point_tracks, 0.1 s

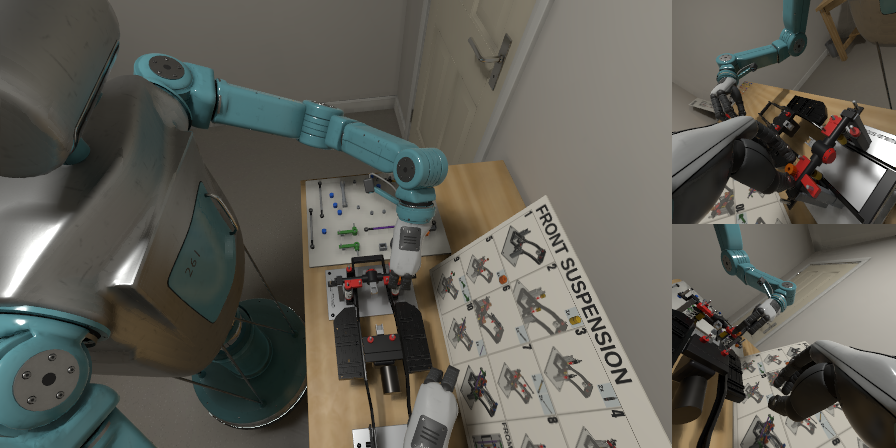R 159 254 526, 41 8 91, 29 -96 -4, 12, tips 15 33 124, 21 60 125, 4 60 125. L 122 104 667, 6 58 82, 14 -81 56, 4, tips 7 -34 125, 24 -60 126, 7 -45 70. Base. Camera 732, -6 -55 -83
0: (424.2, 422.7, 0.417)
1: (434.8, 397.6, 0.527)
2: (441.0, 378.1, 0.525)
3: (0.015, 0.033, 0.124)
4: (0.021, 0.060, 0.125)
5: (0.004, 0.060, 0.125)
10: (403.6, 243.9, 0.569)
11: (397.5, 270.7, 0.673)
12: (397.1, 281.8, 0.660)
13: (0.007, -0.034, 0.125)
14: (0.024, -0.060, 0.126)
15: (0.007, -0.045, 0.070)
base: (0.000, 0.000, 0.000)

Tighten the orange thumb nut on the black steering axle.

0: (424.3, 422.7, 0.417)
1: (434.9, 397.6, 0.527)
2: (441.0, 378.2, 0.525)
4: (0.022, 0.060, 0.125)
10: (403.6, 243.9, 0.569)
11: (397.6, 269.9, 0.674)
12: (397.0, 282.5, 0.659)
13: (0.017, -0.032, 0.124)
14: (0.015, -0.061, 0.126)
